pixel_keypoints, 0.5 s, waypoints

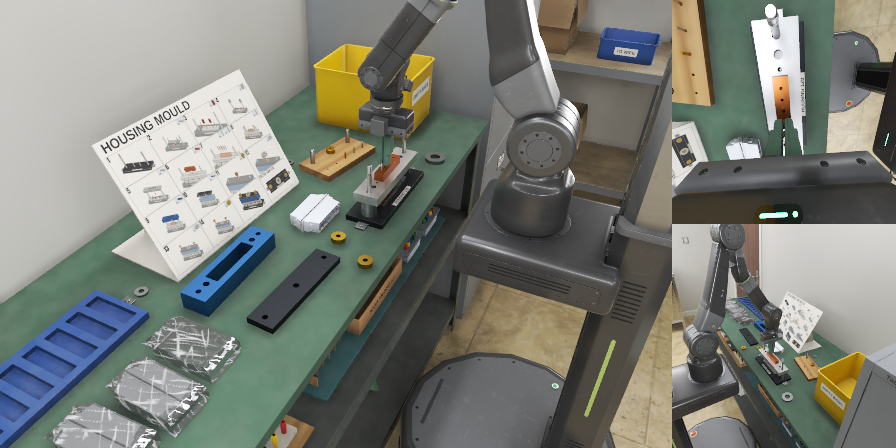R 108 -146 1302, 2 81 58, 88 27 -40, 2. Base. Camera 761, -2 -81 -59

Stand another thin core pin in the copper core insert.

R549332503544405502551407504 B500500500
